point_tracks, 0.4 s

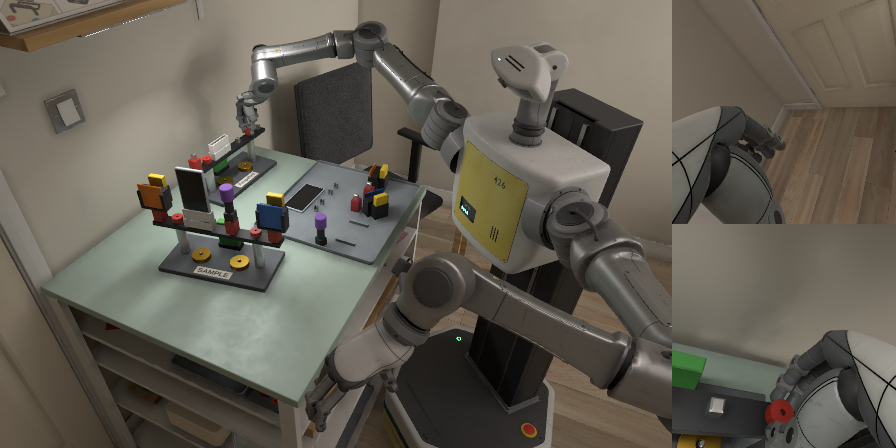R -293 -317 1620, 0 80 60, -61 -47 63, 18, tips 16 34 133, 26 68 135, 7 69 135, -10 44 64. L 26 254 718, 0 79 61, 93 -23 30, 104, tips 9 10 133, 25 -112 135, 6 -113 135, -11 -113 131. Base. Camera 872, 0 -79 -61
0: (244.0, 94.4, 1.548)
1: (250.8, 130.7, 1.607)
2: (245.1, 126.7, 1.632)
3: (0.016, 0.034, 0.133)
4: (0.026, 0.068, 0.135)
5: (0.007, 0.069, 0.135)
6: (-0.010, 0.044, 0.064)
10: (354.6, 341.6, 0.645)
11: (389.8, 380.0, 0.736)
12: (313.7, 407.9, 0.699)
13: (0.009, 0.010, 0.133)
14: (0.025, -0.112, 0.135)
15: (0.006, -0.113, 0.135)
16: (-0.011, -0.113, 0.131)
base: (0.000, 0.000, 0.000)

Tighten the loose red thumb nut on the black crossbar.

0: (243.5, 94.6, 1.547)
1: (247.1, 131.4, 1.604)
2: (247.9, 126.2, 1.636)
3: (0.016, 0.033, 0.132)
5: (0.007, 0.069, 0.134)
6: (-0.010, 0.044, 0.065)
10: (354.1, 341.9, 0.645)
11: (389.4, 380.2, 0.736)
12: (313.3, 408.1, 0.700)
